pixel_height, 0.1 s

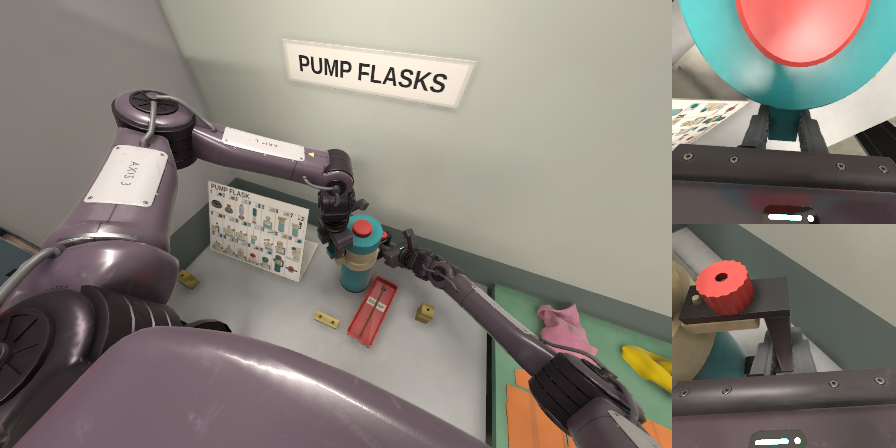R 177 694 468, -40 55 73, 88 1 48, 15. L -3 563 362, 0 100 0, 48 0 -88, 28. Camera 846, 0 77 63, 100 0 0

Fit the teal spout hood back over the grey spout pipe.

R383245150500499500494 L334250276500500500492
